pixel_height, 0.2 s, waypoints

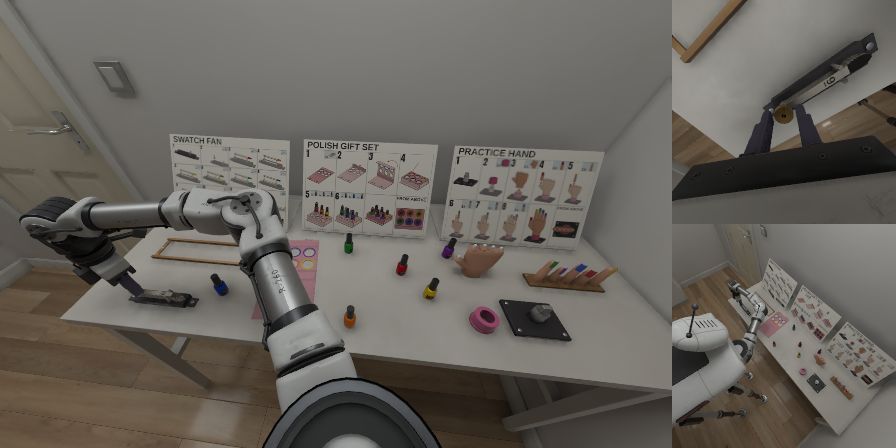R -509 491 311, 0 100 0, 88 0 -48, 32. Base. Camera 545, 0 67 74, 100 0 0

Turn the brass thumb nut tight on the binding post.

R131286053500445500500 B500500500
